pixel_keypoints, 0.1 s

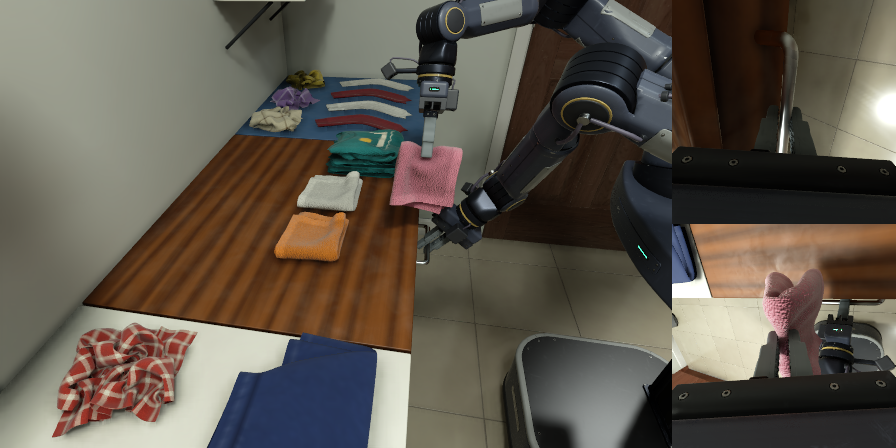R 174 -140 777, -6 97 21, 20 -20 96, 10. L 211 52 961, -61 54 58, 77 59 25, 12. Base. Camera 1349, -3 -80 -61

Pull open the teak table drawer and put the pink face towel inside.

R596292499589390503589390496 L633490496596536495591529498 B500500500
